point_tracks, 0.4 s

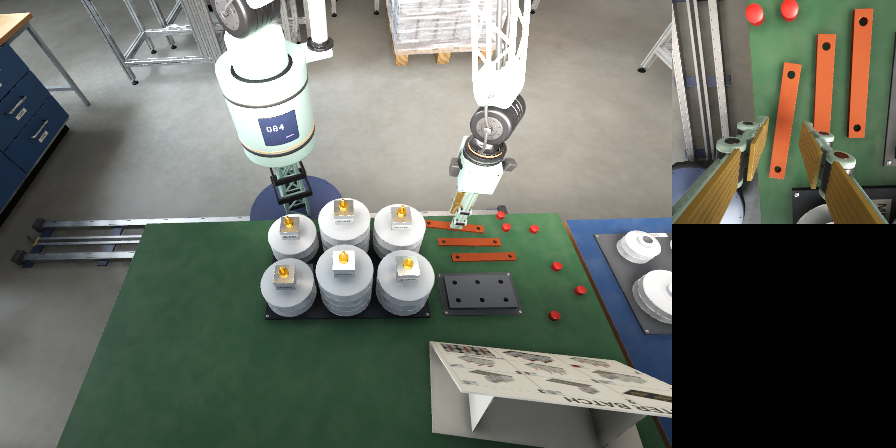R 351 -26 968, 5 57 82, -17 81 -56, 42. Base. Camera 852, -6 -57 -82
0: (467.9, 186.3, 0.870)
1: (456.4, 205.6, 0.985)
2: (457.0, 222.7, 0.951)
base: (0.000, 0.000, 0.000)

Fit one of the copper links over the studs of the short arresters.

0: (464.4, 194.2, 0.896)
1: (453.6, 212.0, 1.011)
2: (454.1, 228.9, 0.976)
